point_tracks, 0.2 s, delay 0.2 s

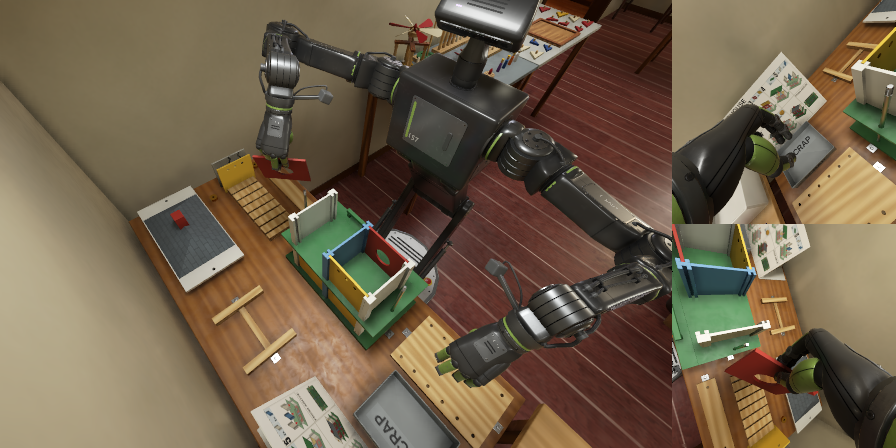R -138 -166 794, -9 32 94, -19 92 -33, 1, tips 14 38 125, 24 53 126, 6 55 126, -10 42 56, -22 42 51. L 229 264 595, -5 57 82, 90 -33 28, 21, tips 15 -29 124, 24 -64 126, 7 -65 125, -10 -41 66, -22 -39 60. Base. Camera 939, 4 -57 -82
0: (278.7, 132.7, 0.680)
1: (283.5, 156.8, 0.797)
2: (281.5, 163.5, 0.790)
3: (0.014, 0.038, 0.125)
4: (0.024, 0.053, 0.126)
5: (0.006, 0.055, 0.126)
6: (-0.010, 0.042, 0.056)
7: (-0.022, 0.042, 0.051)
10: (477.3, 342.1, 0.496)
11: (458.9, 352.2, 0.601)
12: (442.6, 361.5, 0.590)
13: (0.015, -0.029, 0.124)
14: (0.024, -0.064, 0.126)
15: (0.007, -0.065, 0.125)
16: (-0.010, -0.041, 0.066)
17: (-0.022, -0.039, 0.060)
base: (0.000, 0.000, 0.000)

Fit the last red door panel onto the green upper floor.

0: (304.1, 147.2, 0.619)
1: (315.9, 167.9, 0.737)
2: (311.4, 174.4, 0.733)
3: (0.017, 0.055, 0.119)
4: (0.021, 0.042, 0.123)
5: (0.006, 0.049, 0.122)
6: (-0.011, 0.042, 0.056)
7: (-0.021, 0.042, 0.051)
10: (477.7, 342.9, 0.497)
11: (459.2, 352.7, 0.601)
12: (442.8, 362.0, 0.590)
13: (0.015, -0.028, 0.124)
14: (0.024, -0.065, 0.126)
17: (-0.021, -0.039, 0.059)
